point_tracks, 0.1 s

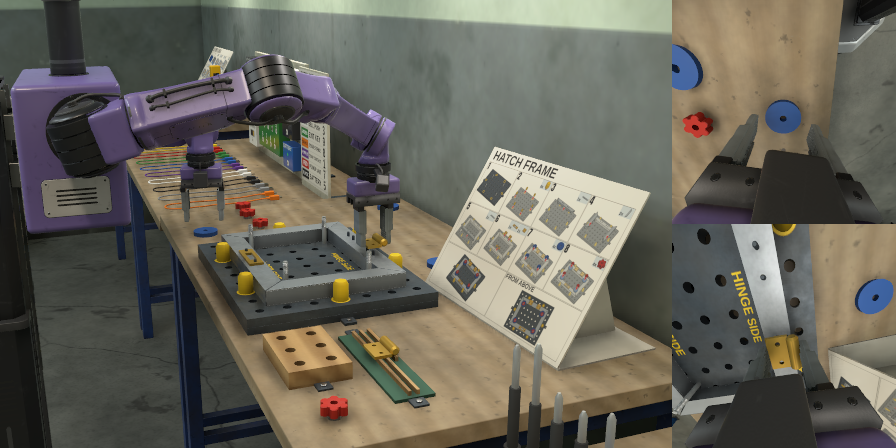R 74 29 1624, 2 96 27, 94 -11 32, 42. L -318 -21 1971, 1 96 27, -100 4 -7, 71. Base. Camera 1384, -1 -96 -27
0: (372.0, 178.5, 1.591)
1: (357.7, 239.3, 1.614)
2: (386.9, 235.7, 1.633)
10: (200.2, 165.4, 1.938)
11: (184.0, 214.9, 1.967)
12: (222.1, 213.6, 1.974)
base: (0.000, 0.000, 0.000)

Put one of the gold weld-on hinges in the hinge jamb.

0: (372.1, 179.0, 1.591)
1: (359.9, 239.6, 1.615)
2: (384.7, 236.5, 1.633)
10: (200.1, 165.4, 1.938)
11: (184.0, 214.9, 1.967)
12: (222.0, 213.6, 1.974)
